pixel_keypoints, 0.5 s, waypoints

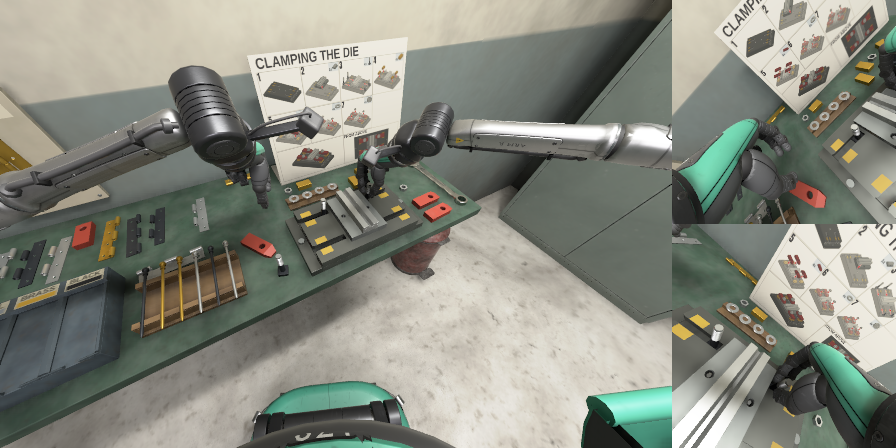R 81 -84 553, -1 65 76, -52 -65 55, 6, tips 15 35 125, 24 56 126, 6 56 126, -10 43 56, -22 42 51. L -141 -58 434, -2 65 76, 27 74 -62, 31, tips 15 -24 124, 24 -69 125, 6 -70 125, -10 -41 66, -21 -39 59. Base. Camera 427, 1 -65 -76

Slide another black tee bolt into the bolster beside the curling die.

R546347467542430457532412488t500490500i500514500m500514500r500497508l500498505 L410366496428469492426441502t500500500i500500500m500500500r500500500l500500500 B500500500
